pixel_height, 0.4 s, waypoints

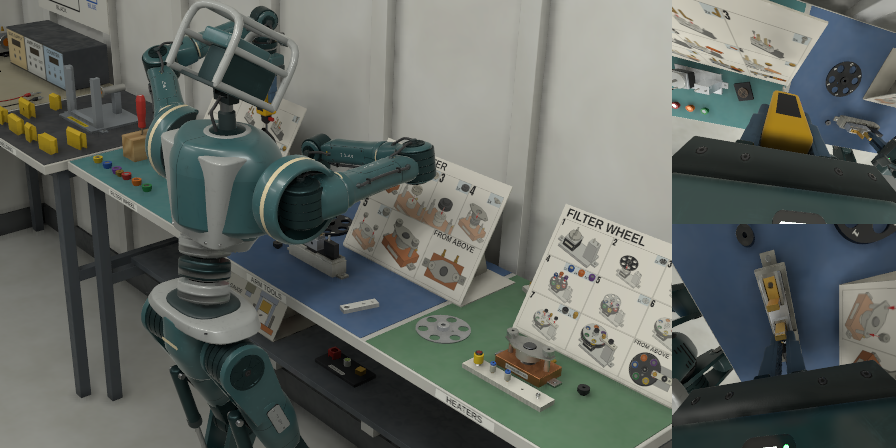R -31 1092 2361, 1 100 2, 76 -3 65, 8. L -179 875 2736, 1 100 0, 65 -1 -76, 42. Base. Camera 1193, 0 42 91, 100 -1 0

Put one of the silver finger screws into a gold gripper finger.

R317227100500500500510 L265094319500500500490 B500500500
